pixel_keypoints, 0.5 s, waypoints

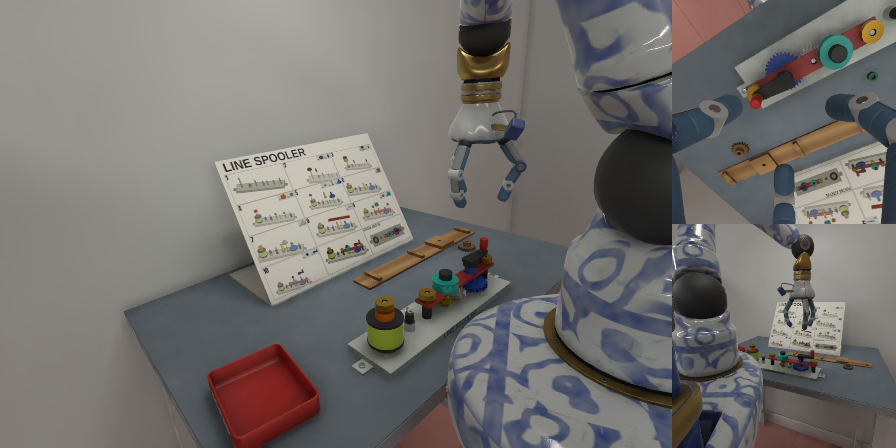R 237 -52 634, 8 94 35, -95 -4 32, 70, tips 0 -43 145, 37 21 146, -37 22 145. Base. Camera 1185, -8 -94 -35

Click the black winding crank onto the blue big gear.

done
